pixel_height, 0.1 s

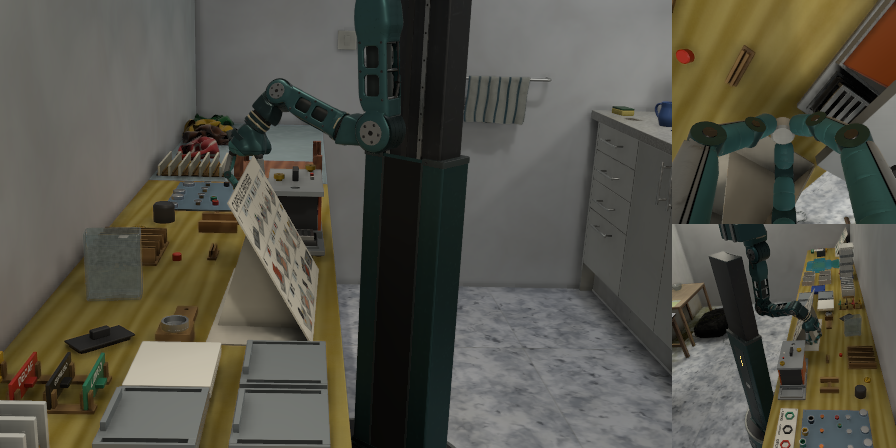R -192 466 1901, -3 100 -1, 99 3 12, 17, tips 0 -17 152, 13 7 152, -16 9 152. Base. Camera 620, 1 27 96, 100 -3 0

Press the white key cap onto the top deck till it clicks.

R256173192500525500485t500510495i487492493m514492493 B500500500
